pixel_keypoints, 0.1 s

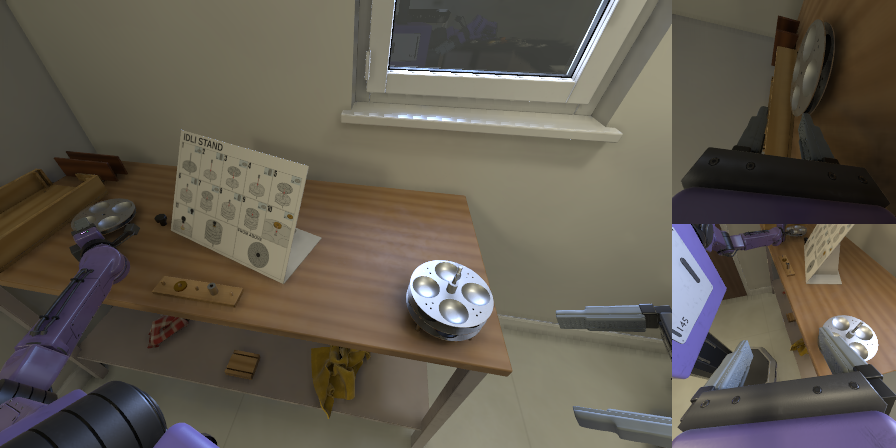R 267 153 312, -76 20 62, 32 -71 63, 94. L -683 17 781, -72 -38 58, 7 79 61, 44. Base. Head 27 41. Camera 1412, 0 -75 -66

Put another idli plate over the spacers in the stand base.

R892728500 L262537504
